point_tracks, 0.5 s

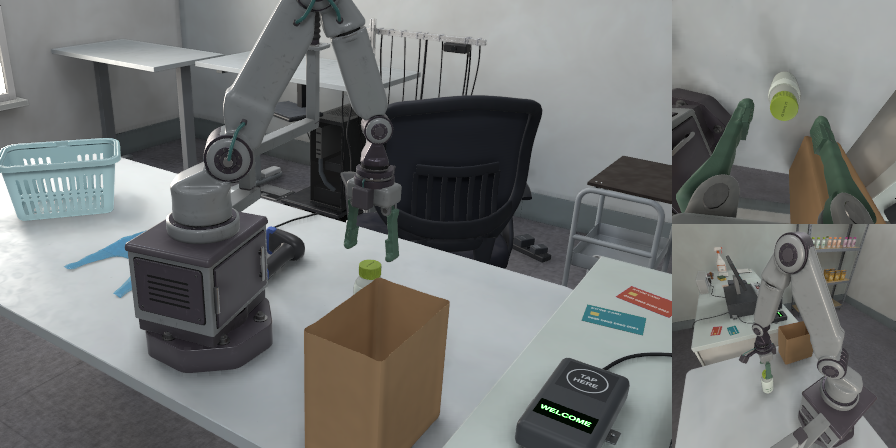R 63 39 1233, -2 92 39, 81 25 -53, 72. Camera 699, 1 -92 -40
0: (373.2, 181.5, 1.185)
1: (348.9, 238.1, 1.257)
2: (392.2, 251.8, 1.208)

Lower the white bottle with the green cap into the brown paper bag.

0: (372.6, 196.5, 1.195)
1: (348.6, 251.9, 1.267)
2: (391.5, 266.0, 1.218)
